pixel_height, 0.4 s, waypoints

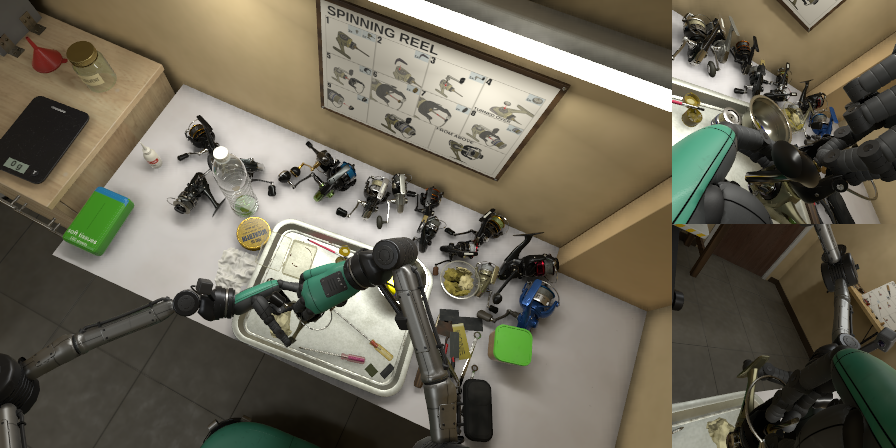R -36 829 153, -22 97 0, -90 -21 -38, 7, tips 15 36 124, 23 58 125, 6 58 125, -10 40 66, -21 40 60. L -67 875 138, 80 14 -58, -54 -22 -81, 84, tips 14 5 125, 23 -91 126, 6 -97 126, -10 -43 56, -22 -42 51. Base. Camera 1039, 0 93 36, 100 0 0

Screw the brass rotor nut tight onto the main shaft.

R315306210505481499501t500500500i500499500m500501500r500500499l500500500 L300318165500500500485t503460500i499521500m500520499r500500500l500500500
